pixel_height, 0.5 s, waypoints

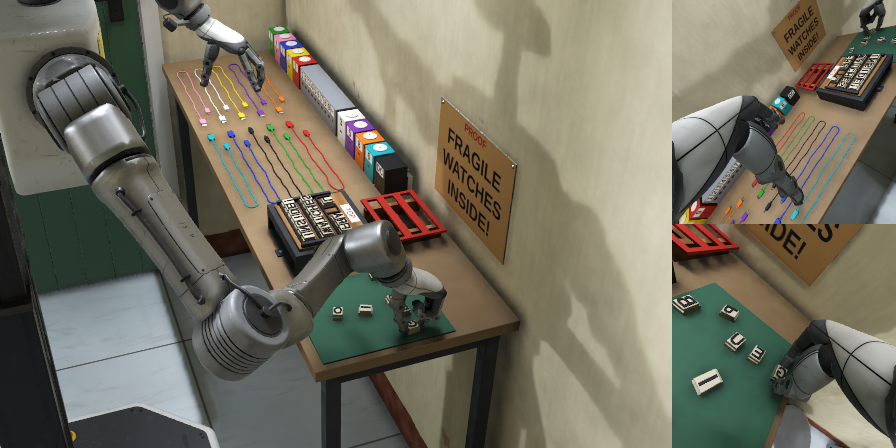R 143 1029 1210, -6 100 -3, 91 7 42, 10, tips 16 33 134, 16 69 136, 7 48 75, -11 44 66. L -235 810 1774, 0 100 0, -100 0 8, 104, tips 9 10 133, 25 -112 135, 6 -113 135, -11 -113 131. Base. Camera 1048, 0 56 83, 100 0 0

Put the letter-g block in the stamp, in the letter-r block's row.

R399286067500501500490t500509497i501491498m500500495r500502495 L229083238 B500500500
